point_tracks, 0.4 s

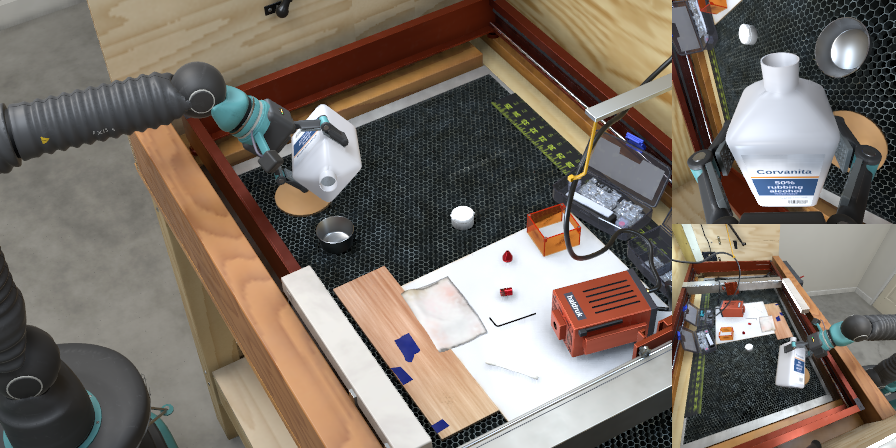R -19 -93 1671, 76 41 51, -62 71 34, 83. Camera 1984, -10 -71 -70
0: (260.1, 125.5, 1.610)
1: (343.6, 136.8, 1.653)
2: (301.9, 186.0, 1.689)

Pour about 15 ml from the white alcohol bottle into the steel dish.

0: (259.6, 125.3, 1.609)
1: (341.0, 138.7, 1.654)
2: (303.5, 183.0, 1.686)
